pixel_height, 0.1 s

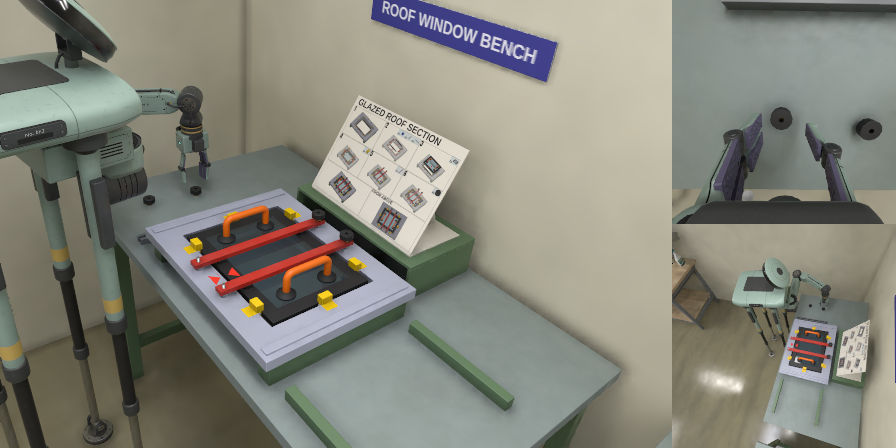R -372 881 1627, 0 100 0, -77 0 -63, 55. Base. Camera 953, 5 53 85, 100 -8 0

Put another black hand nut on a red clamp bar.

R194179053500500500500
